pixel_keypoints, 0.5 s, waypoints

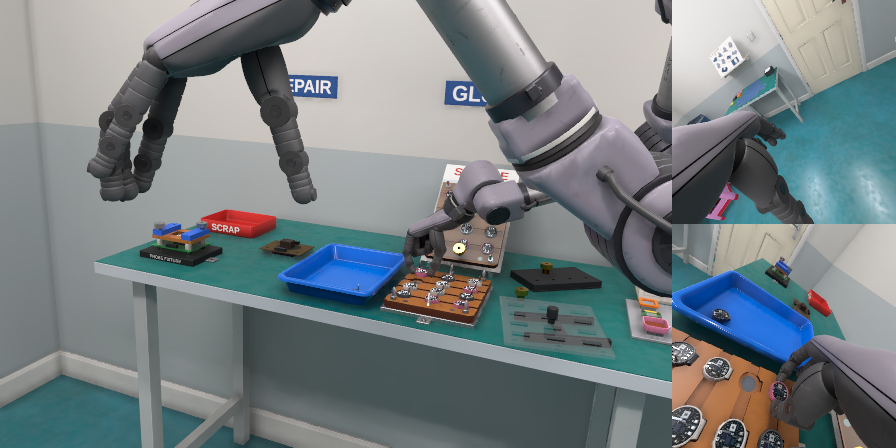R 183 95 1192, -3 97 25, -81 -17 57, 11, tips 15 30 124, 22 66 125, 5 45 63, -12 43 56, -28 40 51. L -81 -29 389, -4 97 25, 100 5 -6, 96, tips 15 12 123, 26 -105 124, 5 -106 125, -16 -106 122, -40 -102 103. Base. Camera 421, 4 -97 -25

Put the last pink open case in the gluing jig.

R590484500593570499578564502t500497500i500503500m500500500r500500500l500500500 L378158500 B500500500
